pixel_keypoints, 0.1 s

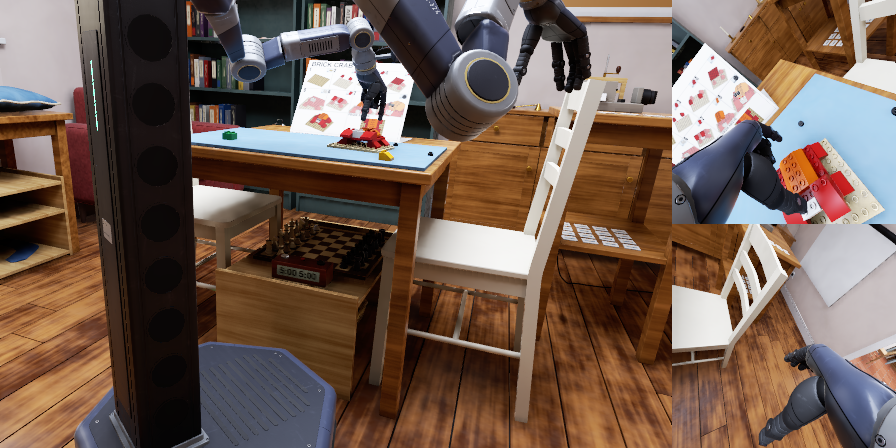R 359 -248 807, -6 95 30, 90 -8 42, 96, tips 15 -12 123, 21 106 124, 4 106 125, -13 107 122, -28 104 102. L 106 -314 1343, -14 95 30, -53 19 -83, 62, tips 15 5 124, 15 -101 125, 6 -44 74, -10 -40 66, -22 -39 60. Base. Camera 912, 5 -95 -30

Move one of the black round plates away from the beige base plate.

R716177500 L543269499531332504541333495t500489498i500514496m500500500l500500500 B500500500
